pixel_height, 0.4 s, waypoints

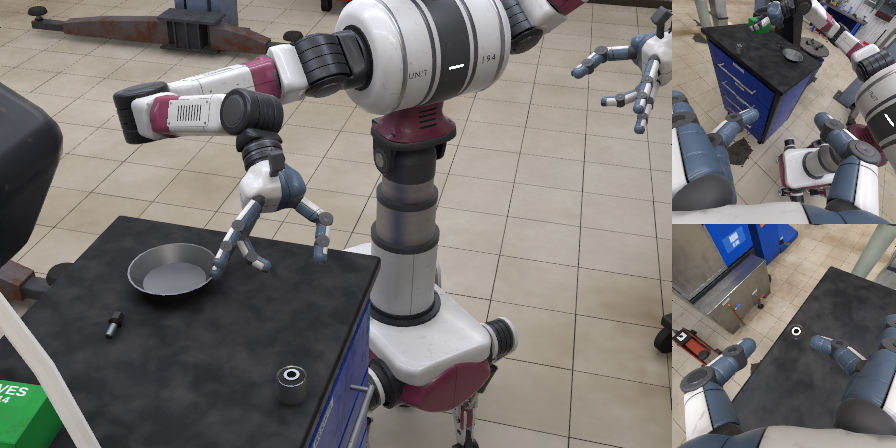R -62 650 929, 27 60 -76, -94 -2 -35, 62, tips 0 -42 140, 23 102 129, 0 38 138, -23 102 129. L 431 529 1259, -89 39 -25, -35 -20 92, 65, tips 0 46 145, 23 -102 130, 0 -38 146, -23 -102 130. Camera 824, 0 54 84, 100 0 0

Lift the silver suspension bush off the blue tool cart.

R282326088511502507485t500505498i500498502m500494499r500498502 L596085295500500500499t500497500i500500499m500497500r500500499
